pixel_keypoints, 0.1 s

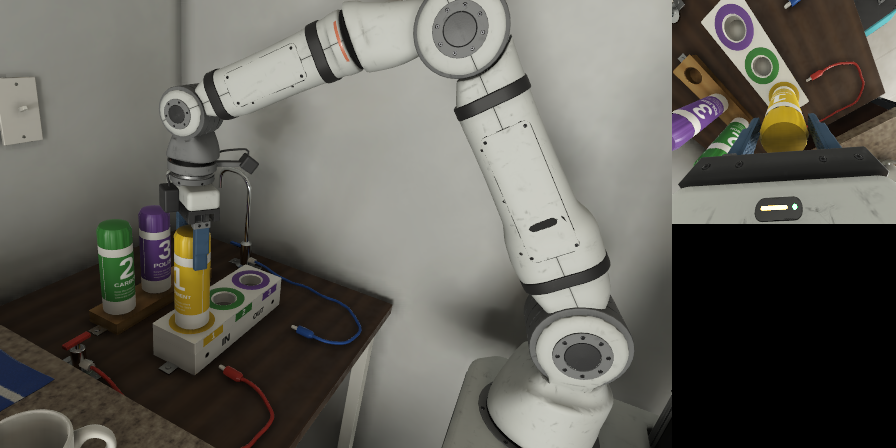R -231 43 735, -13 91 40, 55 40 -73, 68. Base. Camera 562, 13 -91 -40

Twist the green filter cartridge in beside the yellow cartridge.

R356422493346512491367546496
